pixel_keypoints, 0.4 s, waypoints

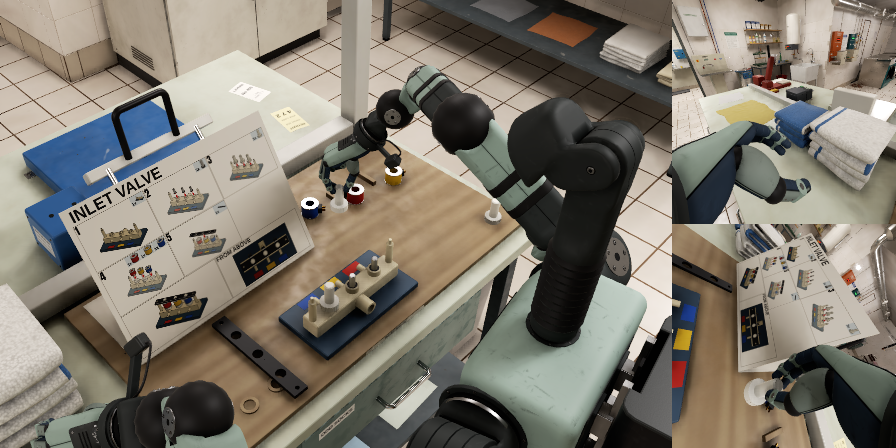R 7 -72 1410, -1 73 69, -100 -3 2, 11, tips 13 28 104, 20 52 105, 5 50 105, -9 37 47. L -324 243 900, -32 10 94, 89 -31 34, 44, tips 13 -11 104, 19 -67 105, 5 -68 105, -8 -33 56. Camera 1060, 0 -73 -68

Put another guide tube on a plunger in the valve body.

R516428407519504414509509409t500510497i499495498m500495498r500499501 L238815500268774501212806499t500500500i500500500m500500500r500500500
